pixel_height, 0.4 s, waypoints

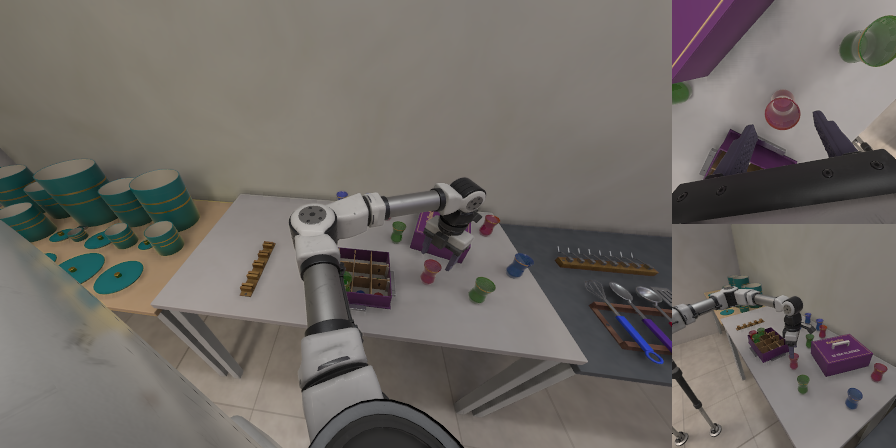R 301 514 441, 0 100 0, 61 0 -79, 72. Base. Camera 633, 0 65 76, 100 0 0

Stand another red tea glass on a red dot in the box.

R431267069 B500500500
